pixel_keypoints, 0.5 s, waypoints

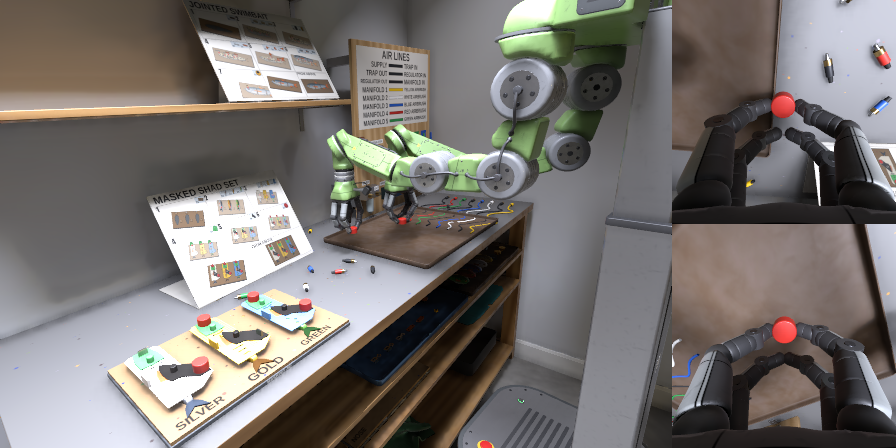R 211 -21 1225, 6 95 30, -95 15 -27, 20, tips 18 -17 146, 18 19 146, -18 6 142, -18 -6 142. L 37 9 1166, 7 95 29, -61 28 -74, 21, tips 18 17 147, 18 -20 147, -18 -9 144, -18 9 144. Base. Camera 439, -6 -95 -29

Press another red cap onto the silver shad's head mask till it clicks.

R559438476564492473556493480t499512496i500480493m500495498r500505498 L498447495498505500502501489t500490496i500515495m500503499r500497499 B500500500
